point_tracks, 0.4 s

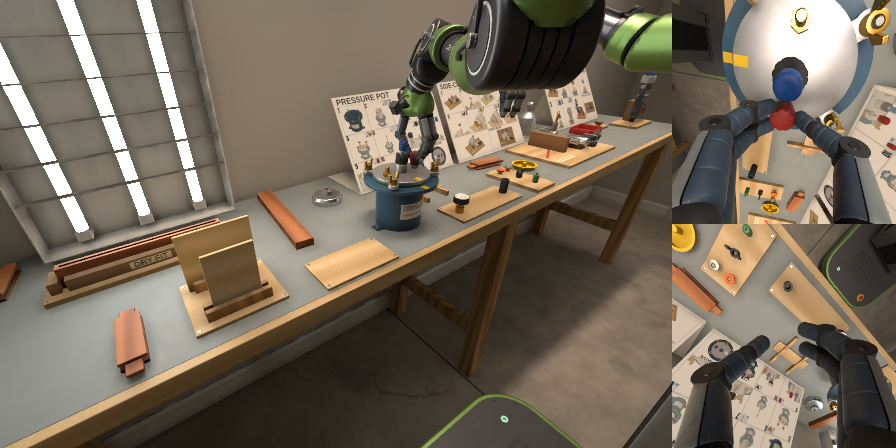R 451 -304 865, 3 86 50, -15 50 -85, 30, tips 0 -24 145, 12 23 147, -12 23 146. L 192 -174 794, 9 90 43, -60 -29 75, 17, tips 0 18 145, 12 -16 146, -12 -16 147. Base. Camera 428, -4 -87 -50
0: (516.1, 57.6, 0.805)
1: (502.4, 106.4, 0.887)
2: (507.9, 110.1, 0.844)
3: (0.000, -0.024, 0.145)
4: (0.012, 0.023, 0.147)
5: (-0.012, 0.023, 0.146)
10: (414.4, 99.1, 0.743)
11: (408.1, 150.6, 0.807)
12: (419.9, 152.5, 0.780)
13: (0.000, 0.018, 0.145)
14: (0.012, -0.016, 0.146)
15: (-0.012, -0.016, 0.147)
base: (0.000, 0.000, 0.000)

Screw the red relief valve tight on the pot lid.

0: (516.3, 57.6, 0.805)
1: (502.5, 106.4, 0.887)
2: (508.1, 110.2, 0.844)
3: (0.000, -0.024, 0.146)
5: (-0.012, 0.023, 0.147)
10: (415.9, 98.3, 0.743)
11: (409.9, 149.4, 0.811)
12: (418.2, 152.4, 0.778)
13: (0.000, 0.019, 0.145)
14: (0.012, -0.018, 0.146)
15: (-0.012, -0.018, 0.147)
